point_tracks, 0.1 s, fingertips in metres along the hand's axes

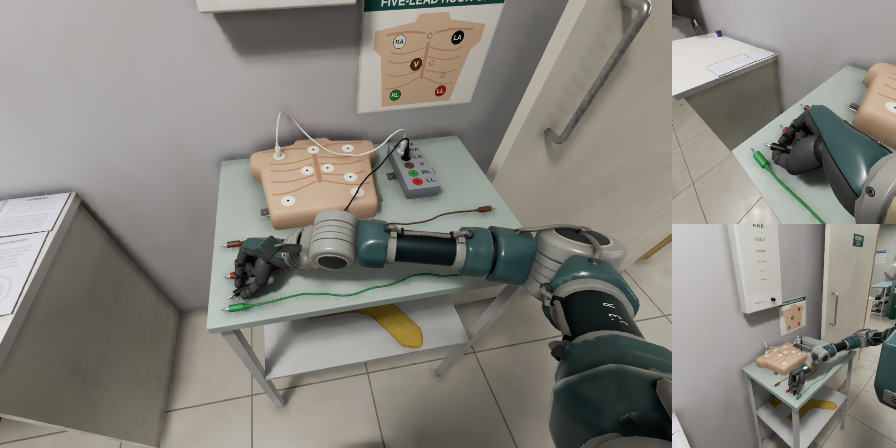R -170 114 576, -49 79 37, -62 -61 50, 4, tips 17 33 124, 16 60 125, 6 43 74, -10 40 66, -22 39 59. Base. Head -10 50. Camera 528, 0 -64 -77
0: (269.1, 234.5, 0.532)
1: (245.2, 290.0, 0.570)
2: (239.2, 280.9, 0.582)
3 thumb: (0.017, 0.033, 0.124)
4 index: (0.016, 0.060, 0.125)
5 middle: (0.006, 0.043, 0.074)
6 ring: (-0.010, 0.040, 0.066)
7 little: (-0.022, 0.039, 0.059)
base: (0.000, 0.000, 0.000)
head: (-0.173, 0.872)

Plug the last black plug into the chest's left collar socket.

0: (269.4, 235.6, 0.534)
1: (245.3, 290.2, 0.574)
2: (240.2, 282.5, 0.584)
3 thumb: (0.015, 0.036, 0.124)
4 index: (0.016, 0.056, 0.125)
6 ring: (-0.010, 0.041, 0.066)
7 little: (-0.021, 0.039, 0.059)
